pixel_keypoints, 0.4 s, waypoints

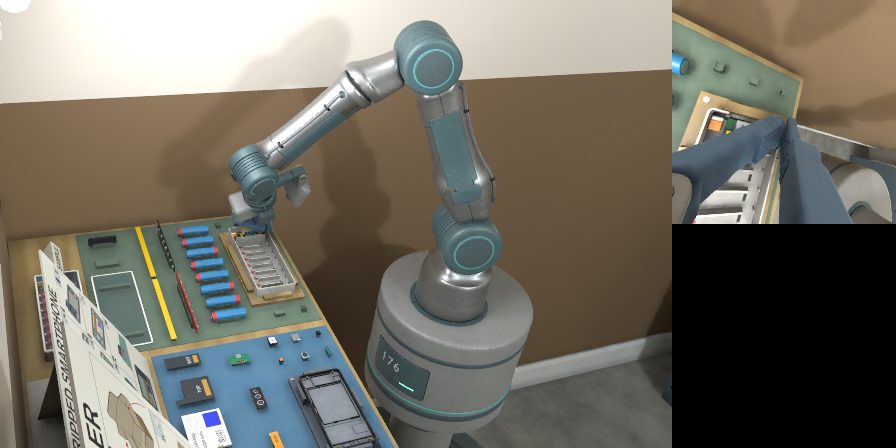R -154 0 1640, 0 40 92, 92 -36 16, 2. Base. Camera 958, 13 -82 -55

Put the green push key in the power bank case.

R425464501423503500435495501 B500500500
